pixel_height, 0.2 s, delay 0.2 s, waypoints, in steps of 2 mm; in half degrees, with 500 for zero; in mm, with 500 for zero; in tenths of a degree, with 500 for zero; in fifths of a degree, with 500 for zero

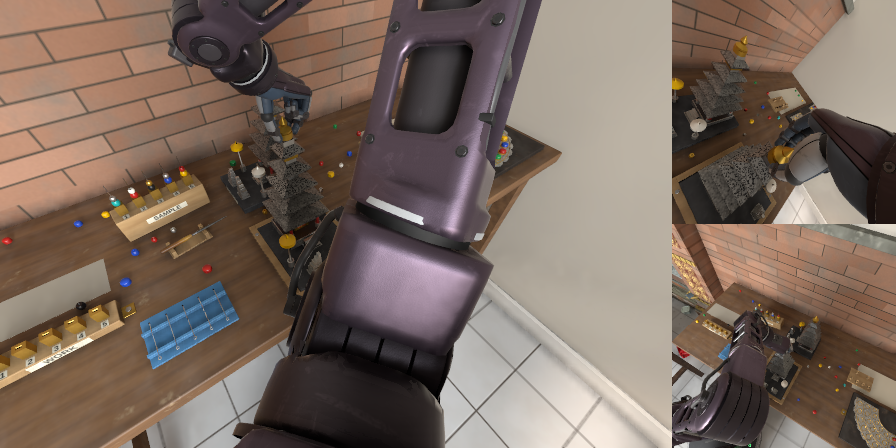R -83 268 433, 0 100 0, 54 -1 84, 20, tips 12 22 104, 20 54 105, 5 55 105, -8 35 48, -18 35 43. Base. Head -75 49. Camera 1328, 0 75 66, 100 0 0

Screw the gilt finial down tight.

R284129530500511500501t501498500i500501500m500502500r500499501l500499501 B500500500 E504500
